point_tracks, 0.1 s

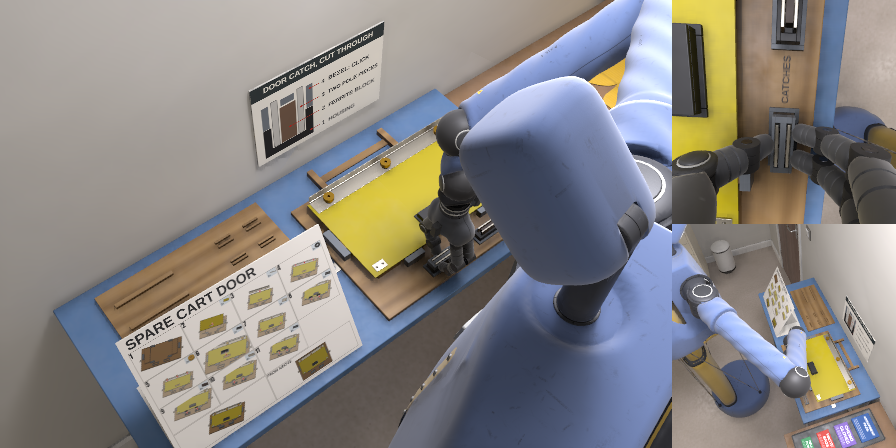R 233 69 1635, 0 57 82, 60 66 -45, 17, tips 0 -22 175, 15 17 176, -15 18 176. Base. Camera 1402, 1 -58 -81
0: (449.2, 223.2, 1.537)
1: (436.5, 248.8, 1.644)
2: (448.0, 260.5, 1.627)
3: (0.000, -0.022, 0.175)
4: (0.015, 0.017, 0.176)
5: (-0.015, 0.018, 0.176)
base: (0.000, 0.000, 0.000)

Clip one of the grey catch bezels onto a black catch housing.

0: (449.3, 224.8, 1.542)
1: (439.0, 252.7, 1.646)
2: (445.9, 259.7, 1.636)
3: (0.000, -0.011, 0.171)
4: (0.015, 0.009, 0.174)
5: (-0.015, 0.010, 0.173)
